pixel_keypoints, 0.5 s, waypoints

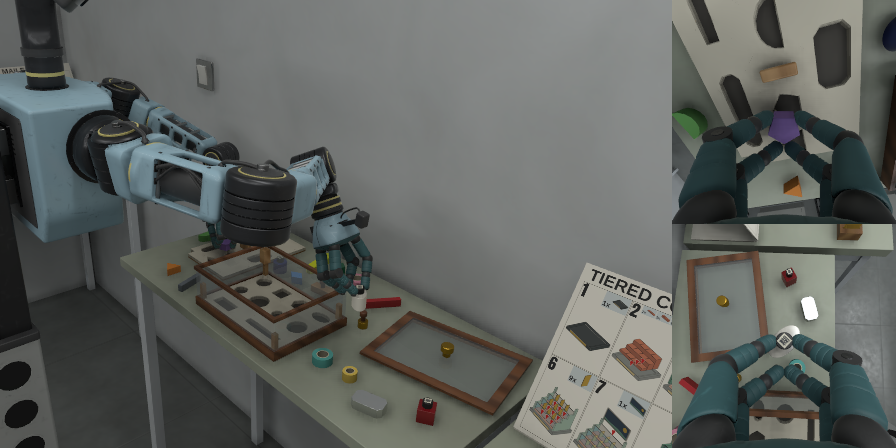R 28 112 1083, 31 95 6, -69 27 -68, 14, tips 19 -15 131, 19 16 131, -19 7 128, -19 -7 128. L -284 46 1513, -5 92 39, 49 37 -79, 19, tips 19 17 131, 19 -18 131, -19 -9 128, -19 8 128. Base. Camera 704, 4 -92 -40

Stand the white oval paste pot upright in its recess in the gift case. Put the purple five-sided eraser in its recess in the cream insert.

R451471575479543600478551605t500505498i500490496m500499499r500501499 L390462503393531507390526500t500494498i500510497m500500500r500500500 B500500500
